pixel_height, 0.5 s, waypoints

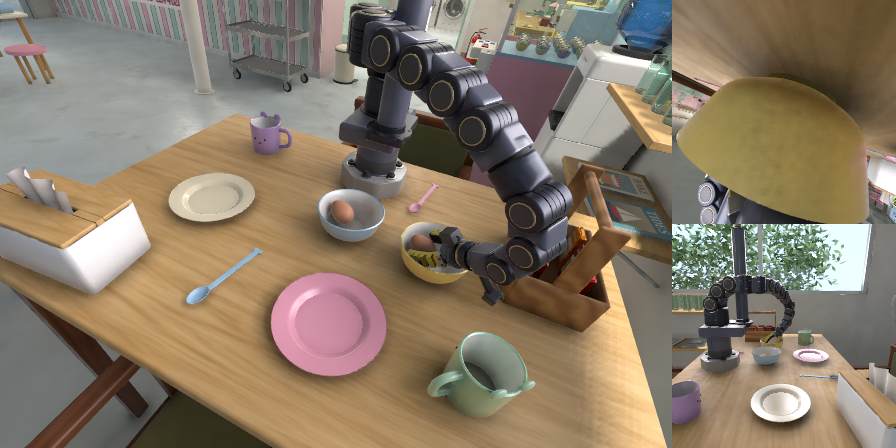R 205 407 420, -34 58 74, -76 29 -58, 44. Camera 450, 5 66 75, 100 -8 0

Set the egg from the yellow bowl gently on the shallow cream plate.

R425246042500500500488
